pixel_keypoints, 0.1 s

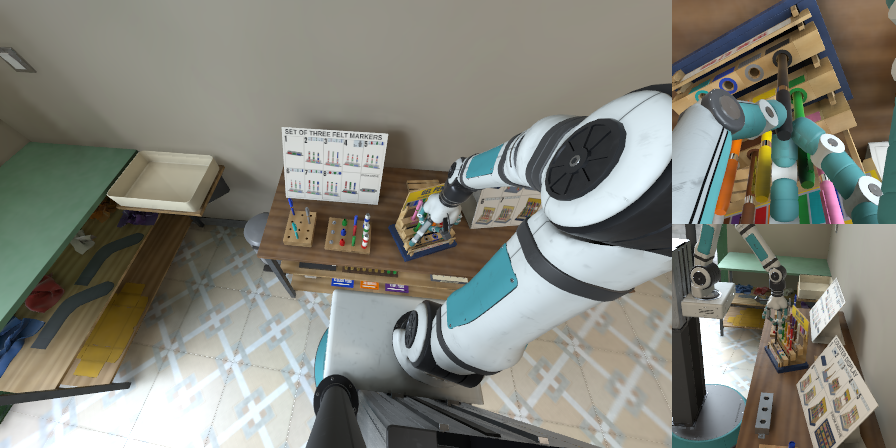R 312 4 763, -1 48 88, -44 -79 43, 7, tips 0 -11 145, 89 -29 145, 7 9 146, -6 9 146, -89 -29 145. Base. Camera 844, 0 -51 -86

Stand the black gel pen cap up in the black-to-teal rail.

R606472507593505509589498503t500509495i500500500m494493495r505493495l500500500 B500500500
